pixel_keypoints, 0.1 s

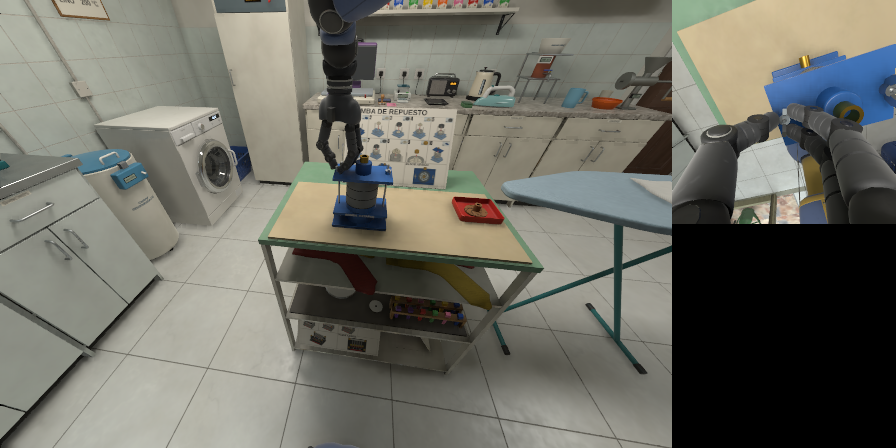R 9 -174 642, 0 78 63, 88 30 -37, 8, tips 0 -18 177, 15 12 178, -15 13 179. Base. Camera 465, 0 -78 -63

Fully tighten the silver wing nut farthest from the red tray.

R502341502500407502504410500t500516494i500493497m500492496 B500500500
